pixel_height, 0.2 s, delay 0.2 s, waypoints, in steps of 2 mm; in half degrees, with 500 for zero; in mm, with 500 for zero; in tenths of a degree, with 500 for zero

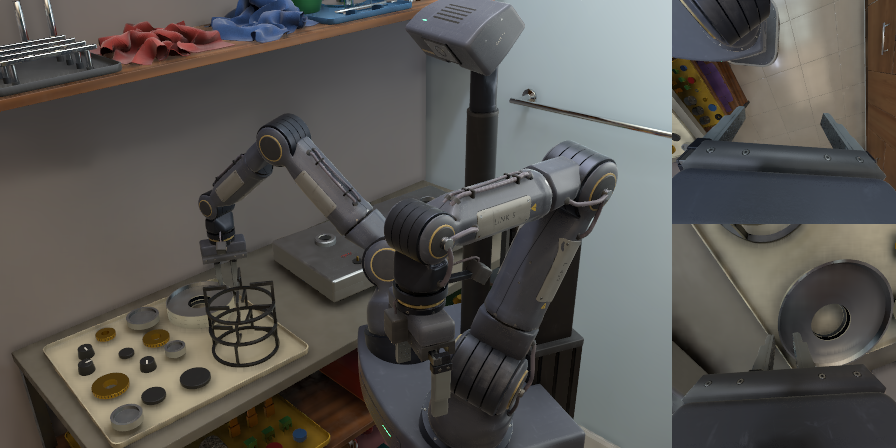R -324 913 1567, 0 100 0, -97 0 -25, 25. L 83 613 771, 0 100 0, 30 0 -95, 110. Base. Camera 1781, -2 44 90, 100 5 0

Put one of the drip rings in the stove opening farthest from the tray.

R229282432500487500500 L420378584500500500500 B501500500
